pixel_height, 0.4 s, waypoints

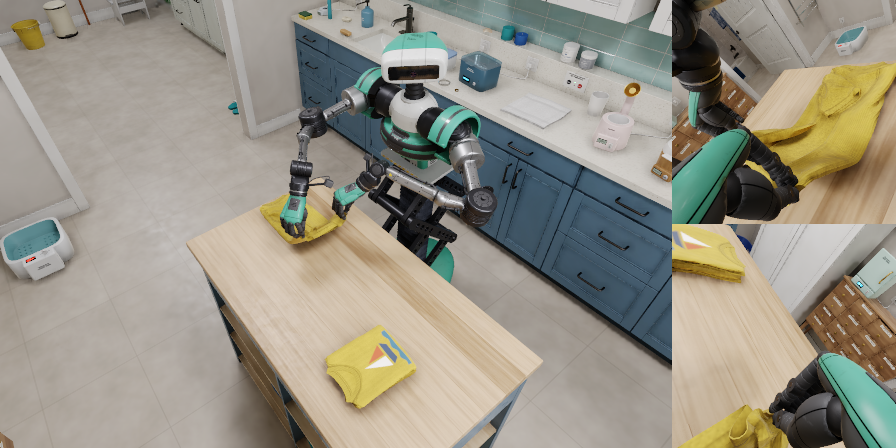R -166 1075 1071, 5 100 -1, -35 0 -94, 0, tips 14 41 123, 22 48 125, 3 48 126, -13 47 121, -28 49 109. L -24 1072 1174, -10 99 -1, 99 10 14, 0, tips 17 -39 125, 22 -52 126, 9 -52 125, -12 -47 122, -28 -49 109. Base. Camera 1200, -3 69 72, 100 5 0

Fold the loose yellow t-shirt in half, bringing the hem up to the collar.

R291220153497500493501t508542472i495474485m503485491r500500500l500500500 L334198155497500500501t506451468i496531483m496514492r500499500l500500500
